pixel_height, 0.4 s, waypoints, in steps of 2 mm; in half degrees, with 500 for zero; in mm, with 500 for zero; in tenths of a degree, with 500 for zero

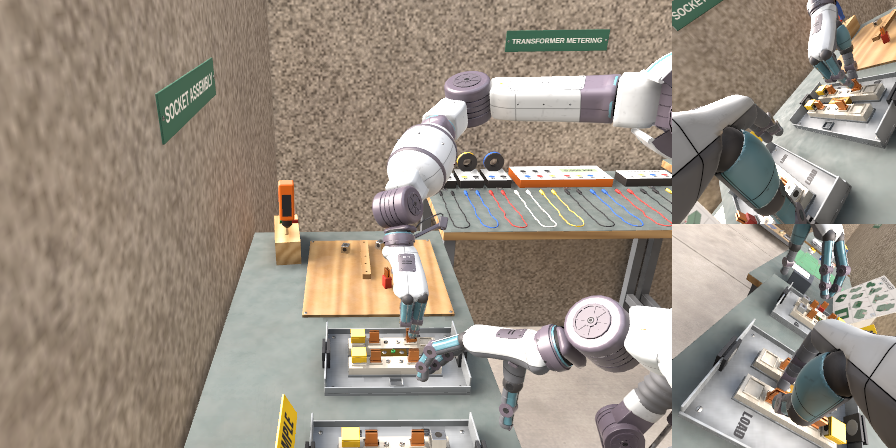R 146 673 968, 0 100 1, 0 1 -100, 0, tips 22 44 153, 25 69 155, 9 55 80. L 203 622 708, -31 95 6, 80 30 -52, 119, tips 22 14 152, 30 -130 154, 6 -130 154. Base. Camera 1592, -1 41 91, 100 1 0

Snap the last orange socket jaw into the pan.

R410324462494511506501t501505499i501495498m500500500 L466392486i500500500m500500500 B501499500
